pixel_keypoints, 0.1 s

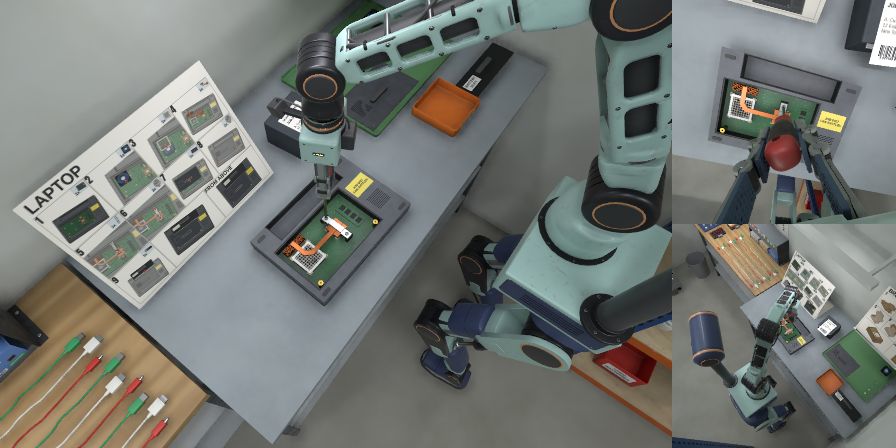R -19 -82 823, 0 44 90, 16 -89 44, 31. Base. Camera 884, 0 -45 -89

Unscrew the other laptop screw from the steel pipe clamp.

R487377504491441512487428495 B500500500
